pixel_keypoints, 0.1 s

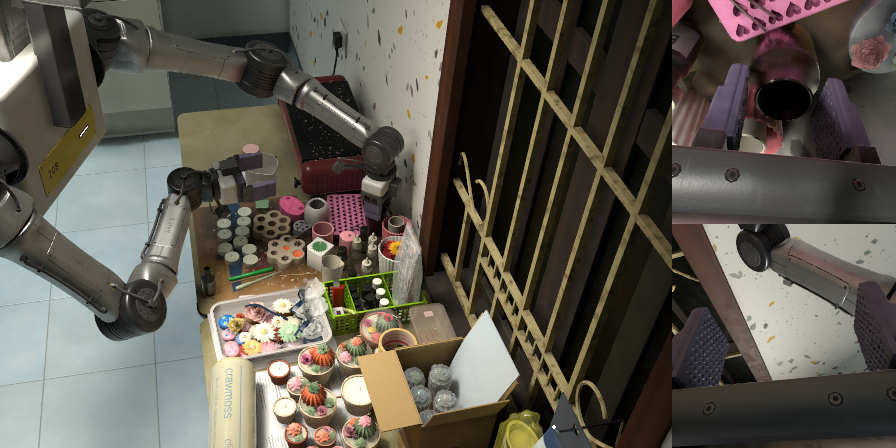R -159 -109 1728, 94 -21 27, -34 -63 70, 94. L 99 -40 1854, -3 75 67, 46 -58 67, 48. Base. Camera 1279, 3 -74 -67

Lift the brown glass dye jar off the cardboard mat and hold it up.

R373441500434448500420402500 L544414501545466496537483505 B500500500
